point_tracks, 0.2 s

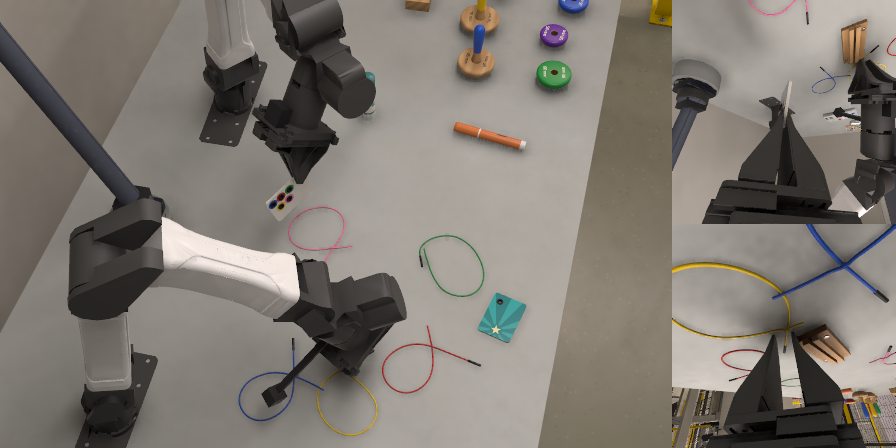R 19 200 1400, 31 26 91, -72 -56 41, 18. L -50 -68 1386, -34 83 43, 61 55 -57, 2. Camera 1278, -4 -57 -82
0: (321.0, 351.2, 1.291)
1: (358.0, 371.4, 1.393)
2: (338.9, 355.1, 1.408)
10: (328.4, 99.2, 1.333)
11: (304.5, 178.9, 1.379)
12: (295.1, 170.7, 1.392)

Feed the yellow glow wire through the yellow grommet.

0: (320.8, 351.4, 1.291)
1: (358.1, 371.5, 1.393)
2: (338.9, 355.1, 1.408)
10: (328.4, 99.2, 1.334)
11: (304.0, 178.5, 1.380)
12: (295.6, 171.2, 1.392)
